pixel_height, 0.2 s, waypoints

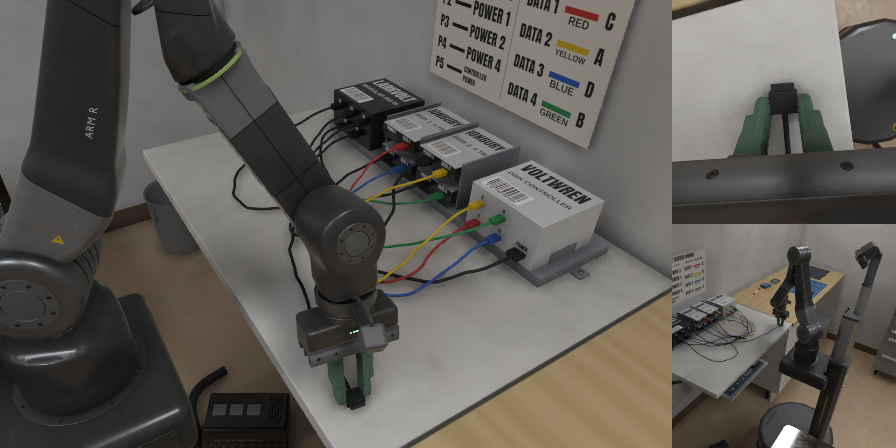R 23 560 415, 7 98 -16, -92 0 -38, 23. Base. Camera 575, 0 59 80, 100 -1 0

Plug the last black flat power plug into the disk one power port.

R346351062500477500477 B500500500
